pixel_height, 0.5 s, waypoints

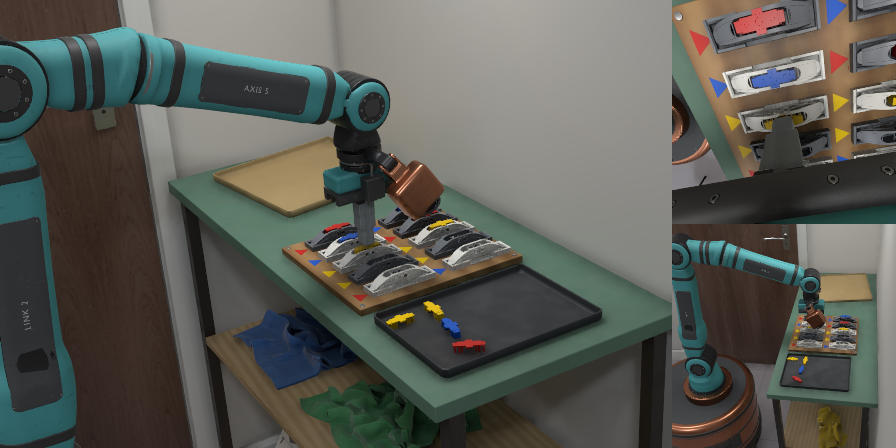R -13 705 1536, 0 100 0, 87 0 49, 0. Camera 761, -4 40 91, 100 9 0

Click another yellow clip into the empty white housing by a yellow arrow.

R366245039
